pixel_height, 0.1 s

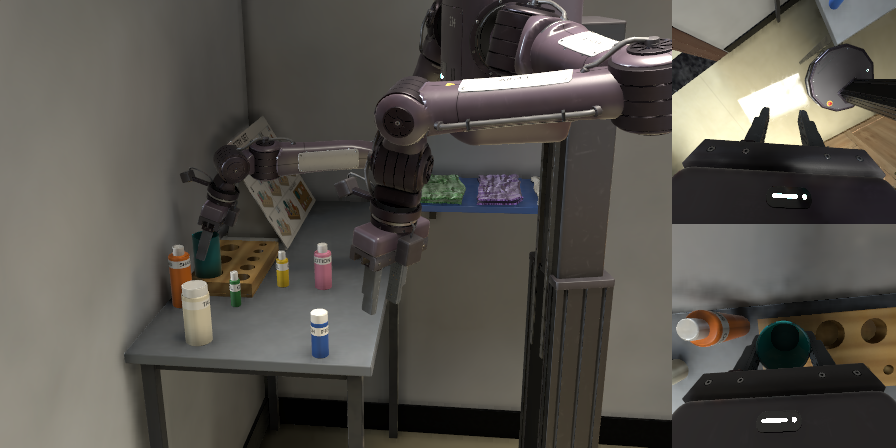R -302 595 1602, -34 94 6, 15 -1 99, 60. L 55 456 1005, -12 98 12, 71 0 70, 41. Base. Camera 688, -1 32 95, 100 2 0

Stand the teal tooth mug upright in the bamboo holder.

R205249089500500500495 L381298233 B500500500
